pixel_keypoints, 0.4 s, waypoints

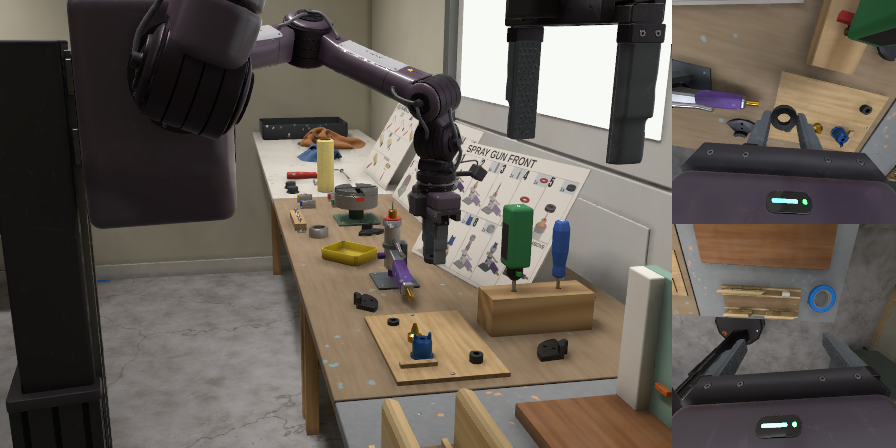R 163 -64 488, 0 97 26, 29 25 -92, 110. L 179 55 1263, 1 97 26, 29 24 -93, 36. Base. Camera 505, -1 -97 -26

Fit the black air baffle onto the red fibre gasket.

R743115502680348501790381501 L571378584575473585565465578 B500500500
